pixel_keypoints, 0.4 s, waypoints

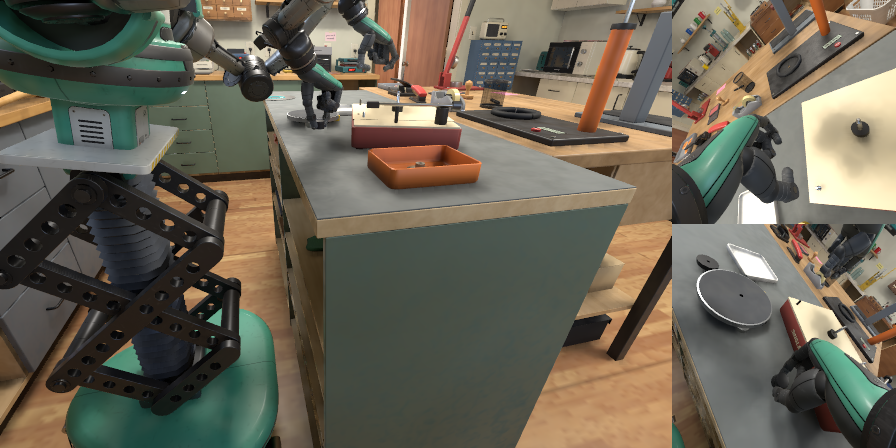R -40 -243 799, -1 88 48, 69 -34 64, 8, tips 15 31 124, 15 64 125, 7 44 64, -10 42 57, -22 41 52. L 111 -416 920, -2 89 46, -94 14 -32, 24, tips 16 -20 106, 17 -74 108, 6 -44 74, -10 -40 66, -21 -39 60. Base. Camera 1057, 1 -88 -47

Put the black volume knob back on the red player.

R484262496481345500487343494t502516495i502486496m500501499r499501499l500501499 L542198500531274498547274501t500500500i500500501m500500499r500500499l500500500 B500500500
